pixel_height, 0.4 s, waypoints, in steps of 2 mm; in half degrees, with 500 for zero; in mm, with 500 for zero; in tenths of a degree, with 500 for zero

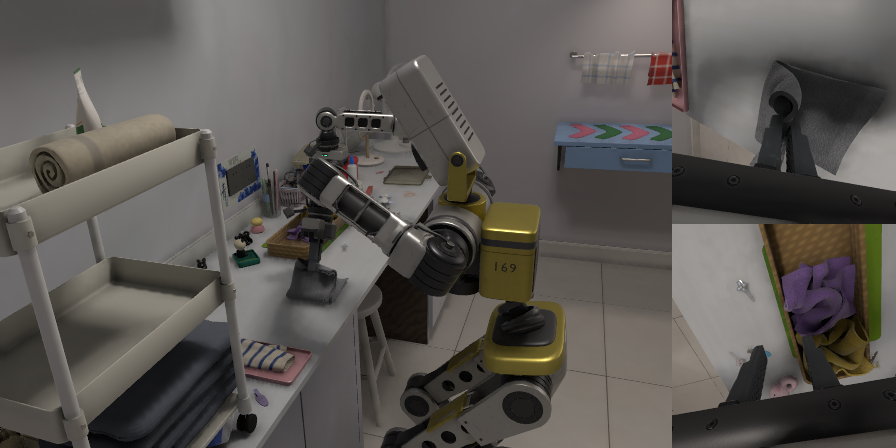R -48 560 1698, 0 100 0, -91 0 42, 40. L -95 659 1352, -17 89 -42, 34 46 82, 7. Base. Camera 1492, -2 37 93, 100 6 0

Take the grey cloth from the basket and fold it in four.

R329186466 L316269408492501504498 B500500500
